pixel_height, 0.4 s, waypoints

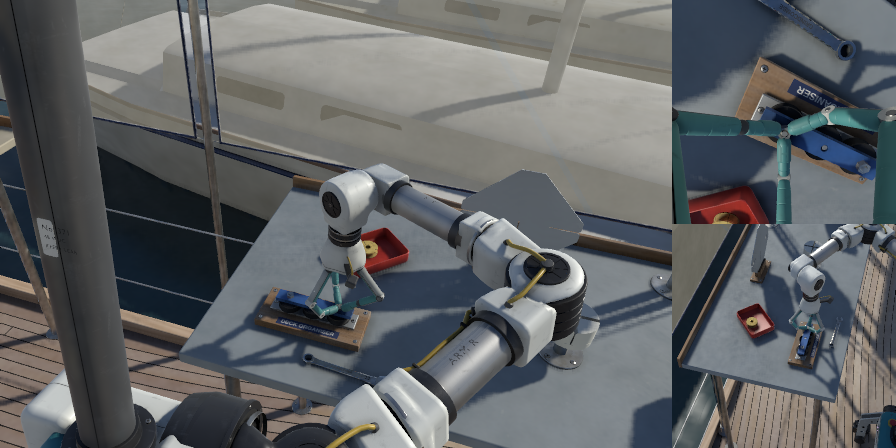R 37 827 774, -1 100 0, -94 -1 35, 9, tips 0 -10 167, 10 6 167, -9 6 168. Camera 855, 2 61 79, 100 -4 0

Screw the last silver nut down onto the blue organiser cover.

R338314030500487500499t500499500i501500500m499500500
